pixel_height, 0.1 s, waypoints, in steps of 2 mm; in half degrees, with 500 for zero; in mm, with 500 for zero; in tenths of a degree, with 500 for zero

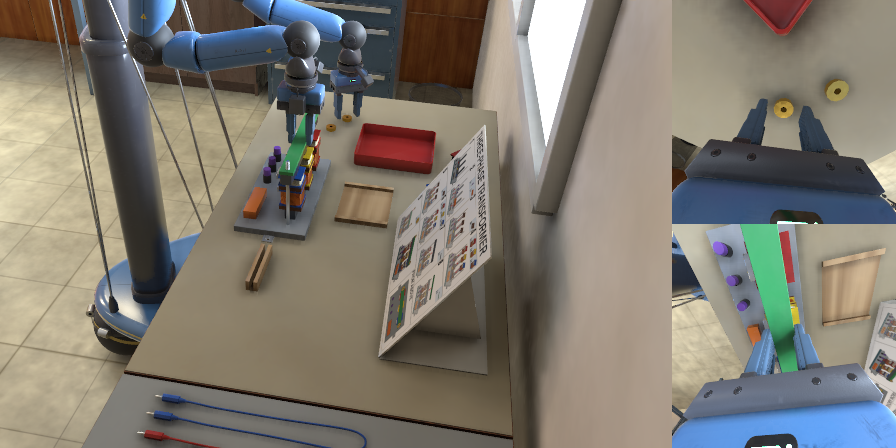R -50 725 1265, 0 100 0, 99 0 -17, 29. L 66 862 1652, -1 100 0, -94 0 -35, 46. Base. Camera 1672, 2 61 79, 100 -4 0

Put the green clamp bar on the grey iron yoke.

R300137472500500500518 L346114400499500500454 B500500500
